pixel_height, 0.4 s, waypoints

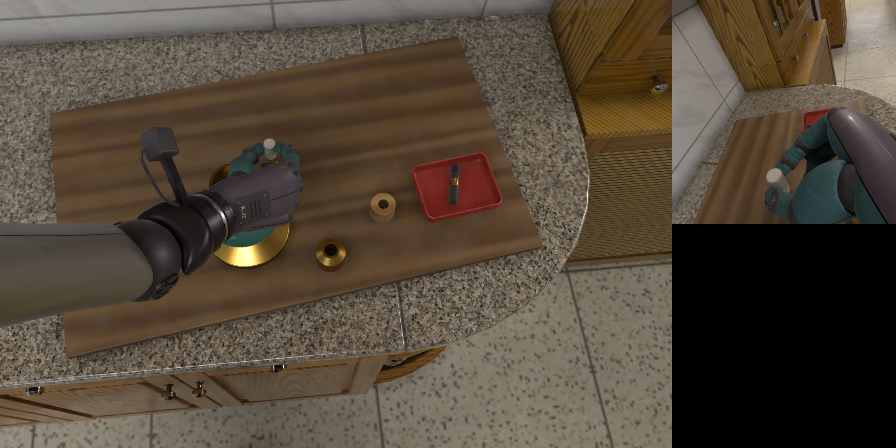R -70 627 361, -4 58 81, 100 0 5, 3, tips 15 34 124, 16 58 125, 7 45 64, -10 42 57, -22 41 52. Camera 893, 2 92 39, 100 -2 0

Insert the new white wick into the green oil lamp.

R225164243500491500497t501505499i501495499m500500500r500500500l500500500
